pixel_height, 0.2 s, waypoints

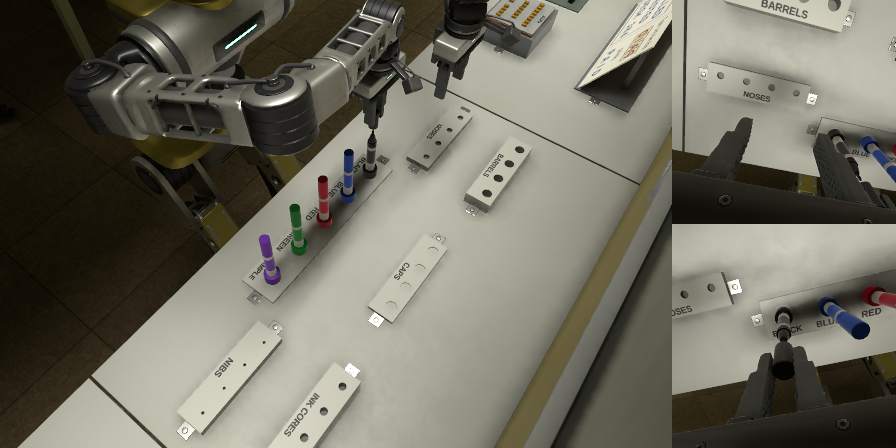R 73 720 718, 0 100 0, -61 0 -80, 18. L 222 693 779, 0 100 0, -60 0 -80, 60. Base. Camera 906, 0 84 54, 100 0 0

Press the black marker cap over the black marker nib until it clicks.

R373116181500500500494 L448081212
